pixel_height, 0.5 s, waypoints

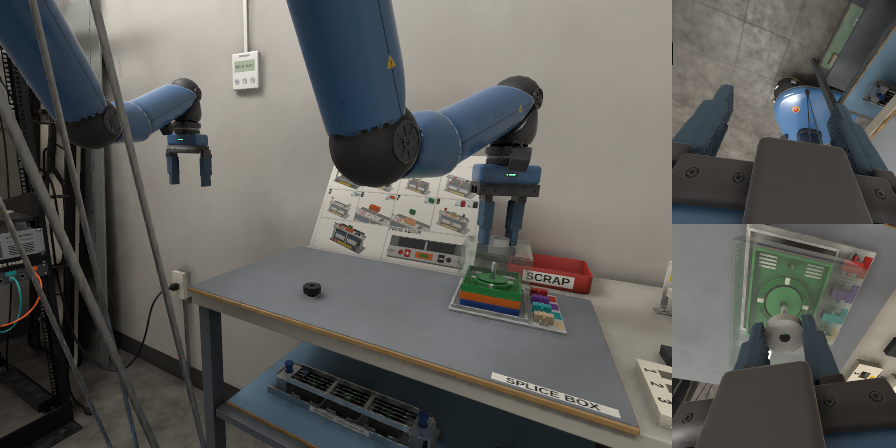R 282 133 584, 0 100 0, 100 0 -7, 35. L -391 84 942, 0 100 0, 94 0 -33, 94. Base. Camera 261, 1 20 98, 100 -3 0

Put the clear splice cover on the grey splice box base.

R496242117500500500491 L189180178 B500500500
